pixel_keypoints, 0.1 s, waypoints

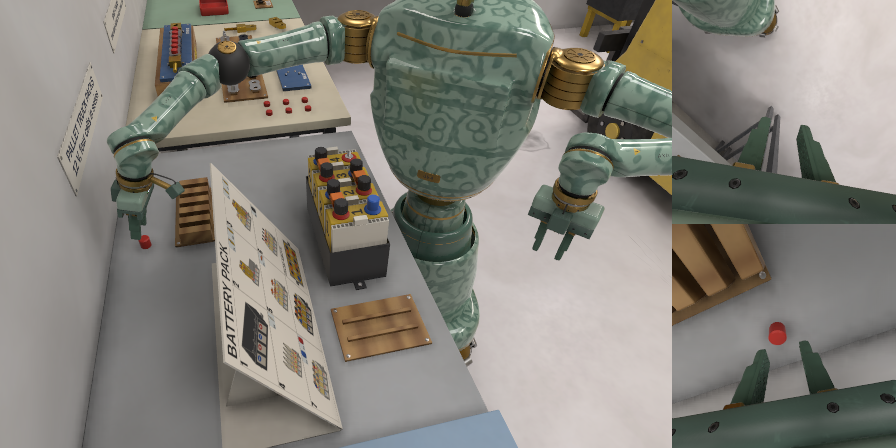R -431 7 1033, -22 73 64, 6 67 -74, 36. L 414 47 920, -1 74 68, 81 40 -42, 32. Base. Camera 772, 1 -74 -68

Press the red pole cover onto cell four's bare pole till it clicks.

R304451521310500520304526520 L731463501723543500697526500
